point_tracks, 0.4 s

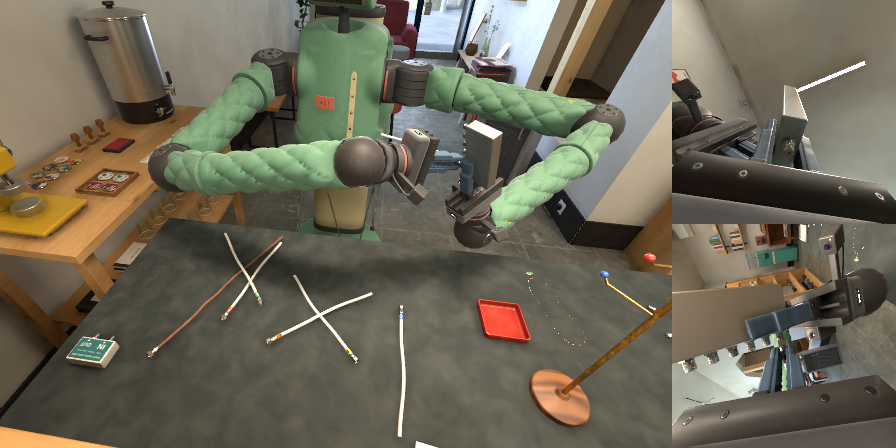R 232 -123 628, 92 -8 39, -17 80 58, 7. L 254 -116 584, -31 -62 -72, 81 -57 14, 22. Camera 1407, 3 -76 -65
0: (401.3, 161.2, 0.581)
1: (454.7, 154.3, 0.620)
2: (449.4, 166.9, 0.636)
10: (472.9, 203.4, 0.670)
11: (481.4, 154.0, 0.587)
12: (464.4, 166.3, 0.581)

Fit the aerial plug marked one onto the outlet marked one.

0: (401.3, 160.9, 0.582)
1: (456.2, 150.4, 0.616)
2: (447.9, 169.9, 0.641)
10: (473.2, 203.4, 0.670)
11: (477.4, 157.1, 0.585)
12: (469.2, 163.1, 0.582)
